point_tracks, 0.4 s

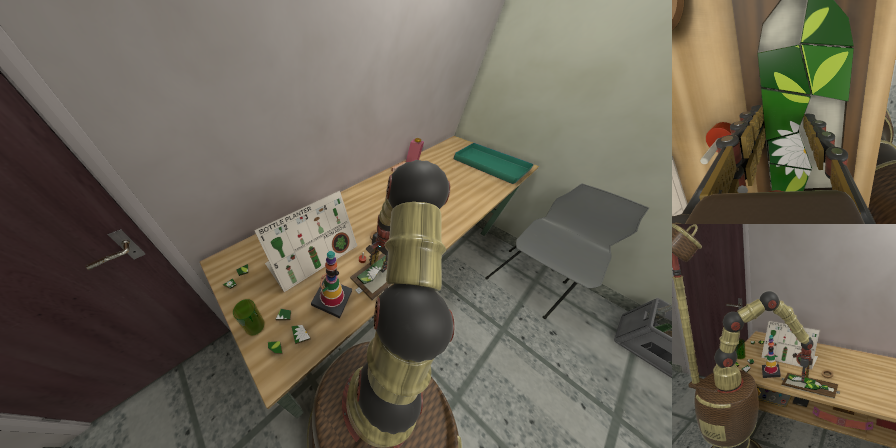R 196 185 1026, 0 72 70, 63 54 -56, 46. Base. Camera 891, 0 -71 -70
0: (381.7, 246.6, 0.943)
1: (372.7, 258.8, 1.045)
2: (383.3, 268.1, 1.008)
base: (0.000, 0.000, 0.000)

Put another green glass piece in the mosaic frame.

0: (381.7, 246.6, 0.943)
1: (371.5, 257.8, 1.049)
2: (384.5, 269.3, 1.004)
